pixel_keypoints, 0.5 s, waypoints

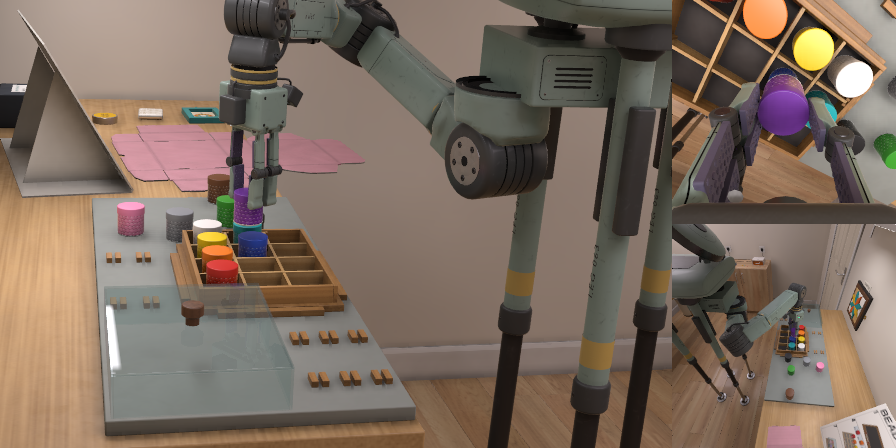R -120 -48 1554, -6 95 31, -72 -26 64, 40. Base. Camera 576, 6 -95 -30

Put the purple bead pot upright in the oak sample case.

R428372476439507479411494473 B500500500
